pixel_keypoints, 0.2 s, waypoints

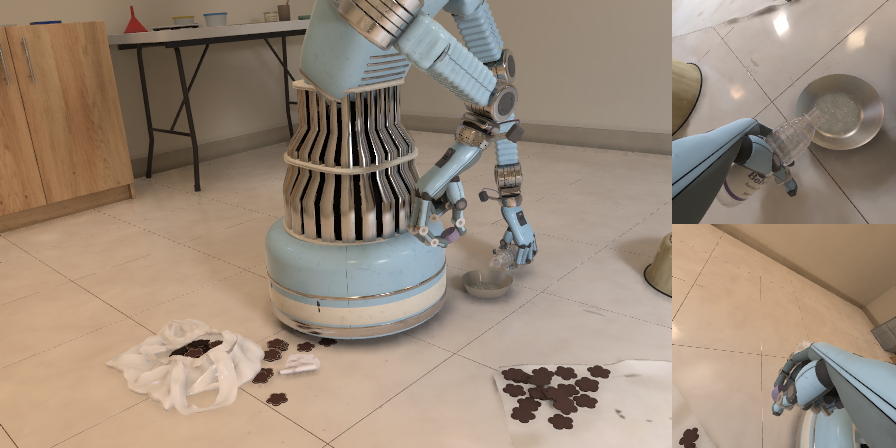R 204 16 1079, 42 84 34, -89 45 -1, 22, tips 15 70 128, 25 107 129, 6 108 129, -9 65 58, -21 62 51. L 483 98 1735, -39 58 71, -56 -77 32, 17, tips 15 -64 128, 25 -102 127, 6 -92 128, -11 -109 122, -28 -126 107. Camera 739, -7 -94 -32

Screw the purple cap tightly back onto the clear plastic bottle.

R587425500618507500605516500t502518494i498488498m500488497r499500500l501500500 L690514500663544499667553501t501488498i499508499m500507498r500500500l500500500
